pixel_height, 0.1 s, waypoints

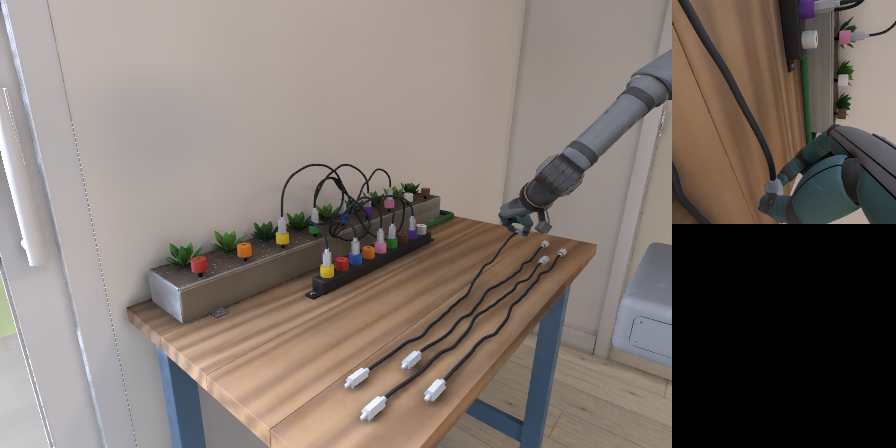R 421 295 875, 49 77 40, -67 3 75, 3, tips 14 29 104, 13 51 105, 6 38 53. Base. Camera 354, 0 30 95, 100 1 0

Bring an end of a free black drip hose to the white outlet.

R515213097487523520497t499510496i502490497m500500500 B500500500
